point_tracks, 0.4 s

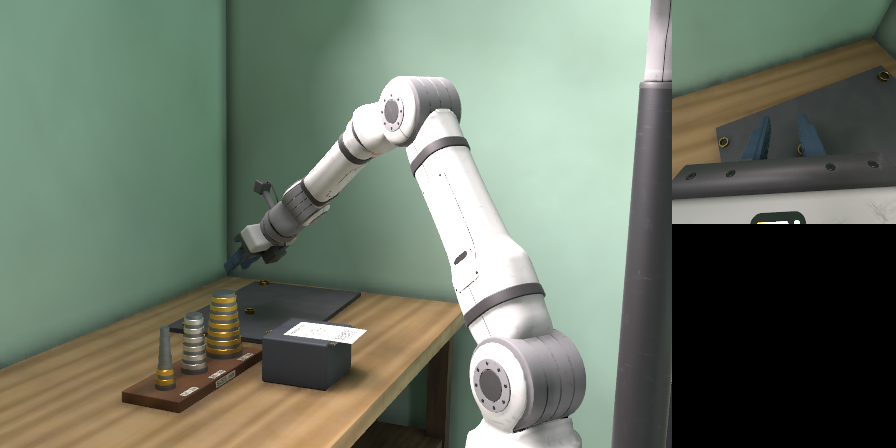R -192 78 1613, -62 53 58, 62 -12 78, 31. Base. Camera 465, 2 -99 -17
0: (272.3, 230.9, 1.543)
1: (227.6, 265.0, 1.593)
2: (246.3, 260.9, 1.633)
base: (0.000, 0.000, 0.000)

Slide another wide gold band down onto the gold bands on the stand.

0: (278.1, 232.7, 1.631)
1: (238.7, 262.2, 1.693)
2: (258.3, 258.8, 1.728)
